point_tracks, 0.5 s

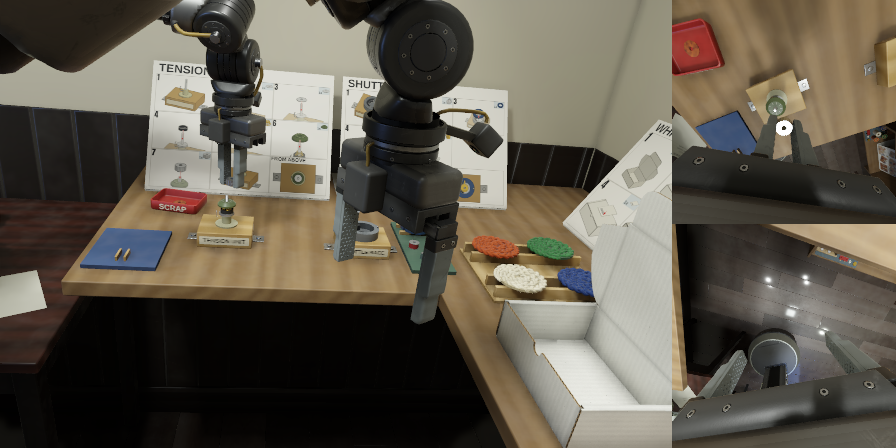R 43 49 494, -10 90 41, 56 39 -73, 110. L -188 -82 942, -10 91 41, 86 28 -42, 20. Camera 462, 10 -90 -41
0: (398.8, 153.3, 0.444)
1: (340.9, 245.5, 0.541)
2: (427.1, 309.9, 0.447)
10: (232.0, 111.9, 0.893)
11: (239.8, 180.6, 0.933)
12: (222.5, 175.1, 0.951)

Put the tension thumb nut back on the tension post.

0: (399.2, 153.5, 0.444)
1: (341.2, 245.7, 0.541)
2: (427.6, 310.2, 0.446)
10: (226.9, 120.9, 0.911)
11: (233.8, 187.3, 0.954)
12: (218.8, 182.8, 0.967)
